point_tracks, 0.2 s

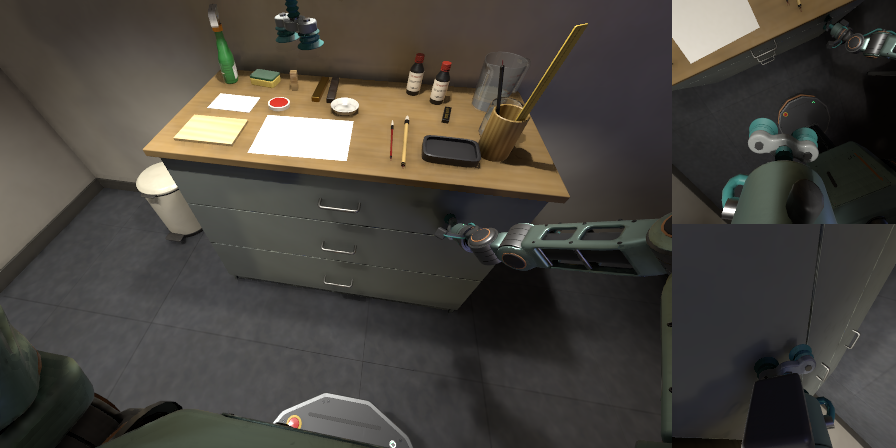R 335 9 844, -10 -23 97, 7 97 23, 40. L -48 -234 363, 12 63 77, 68 52 -53, 40. Camera 718, 0 -63 -78
0: (470.3, 237.1, 0.728)
1: (447.7, 216.2, 0.837)
2: (447.3, 235.7, 0.851)
10: (270.1, -100.5, 0.271)
11: (312.8, 44.8, 0.347)
12: (284.2, 36.5, 0.379)

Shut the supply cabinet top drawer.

0: (473.0, 241.1, 0.708)
1: (449.5, 219.3, 0.817)
2: (449.0, 239.2, 0.831)
10: (269.8, -100.5, 0.271)
11: (312.6, 44.7, 0.347)
12: (284.1, 36.5, 0.379)
